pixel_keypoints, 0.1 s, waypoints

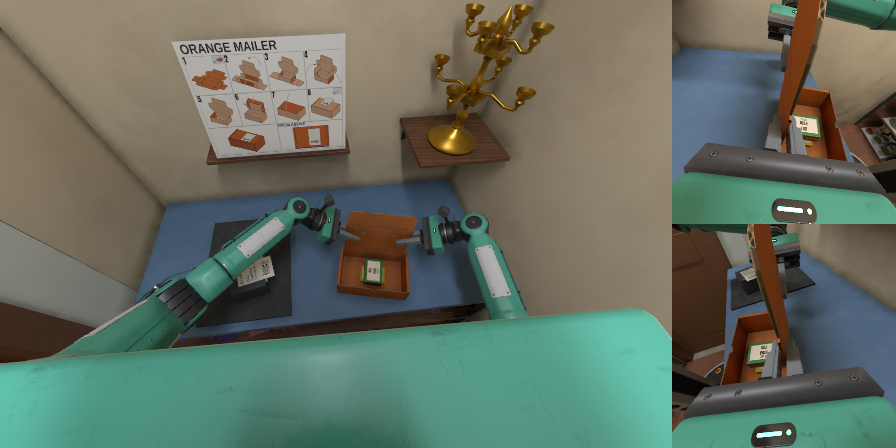R 205 51 795, -88 18 43, 10 -83 55, 8. L 62 38 806, 87 36 33, -13 82 -55, 8. Base. Head -5 56. Camera 1703, 0 -56 -83

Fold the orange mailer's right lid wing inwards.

R603514499563526504563519497 L476490485509525472511498502 B500500500 E500500
